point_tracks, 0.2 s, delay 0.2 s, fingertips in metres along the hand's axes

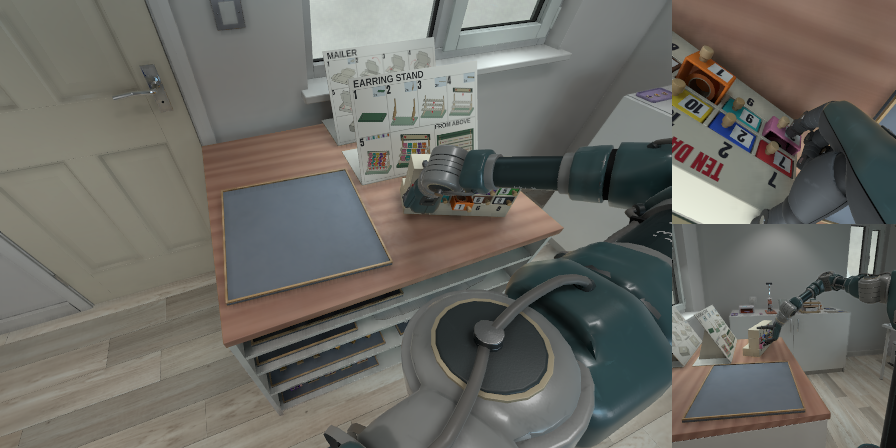R 217 -98 744, 5 -49 87, -2 87 49, 61, tips 15 -5 125, 15 98 126, 6 43 74, -10 40 66, -21 39 59. Base. Head -50 48. Camera 1422, 0 -67 -74
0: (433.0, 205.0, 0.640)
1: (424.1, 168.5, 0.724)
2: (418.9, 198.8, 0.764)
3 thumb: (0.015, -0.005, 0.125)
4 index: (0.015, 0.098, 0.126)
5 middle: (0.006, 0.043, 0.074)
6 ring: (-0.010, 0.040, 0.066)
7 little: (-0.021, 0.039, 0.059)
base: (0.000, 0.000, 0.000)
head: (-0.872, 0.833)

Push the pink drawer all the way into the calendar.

0: (432.1, 209.5, 0.652)
1: (423.8, 172.5, 0.732)
2: (419.3, 195.9, 0.769)
3 thumb: (0.016, 0.014, 0.127)
4 index: (0.017, 0.093, 0.127)
5 middle: (0.006, 0.043, 0.075)
